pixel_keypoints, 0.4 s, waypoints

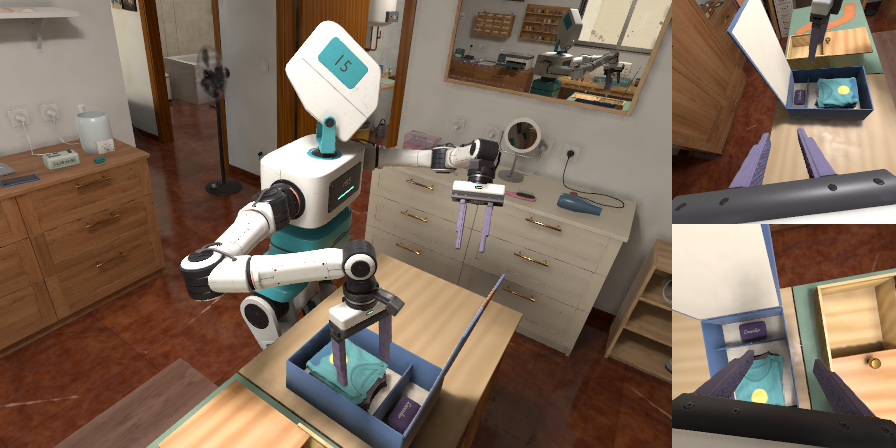R 59 300 901, 6 90 42, -81 29 -51, 104. L 347 57 1100, -19 97 -14, -93 -14 35, 47. Base. Camera 924, 6 -86 -50

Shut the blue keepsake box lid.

R508647470535699468486736475 L645470455624536438656542439 B500500500
